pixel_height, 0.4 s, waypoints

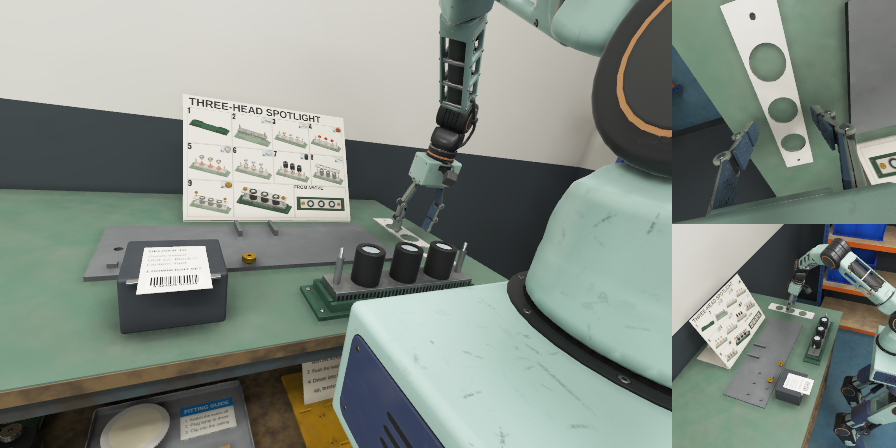R 238 250 801, -7 98 19, -93 1 -38, 84. Base. Camera 291, 5 33 94, 99 -15 0

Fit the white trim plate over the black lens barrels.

R409232016 B500500500
